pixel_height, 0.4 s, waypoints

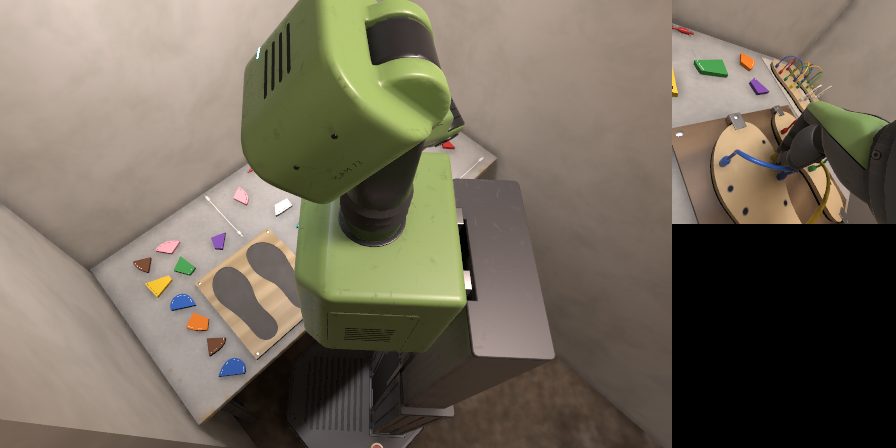R 83 1052 735, 15 99 2, 27 -6 96, 0, tips 14 39 125, 17 52 126, 7 44 66, -11 42 59. Base. Camera 1105, 1 87 49, 100 -1 0

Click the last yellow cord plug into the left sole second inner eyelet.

R358183051500498499500t502511497i501489497m500500500r500500500 B500500500
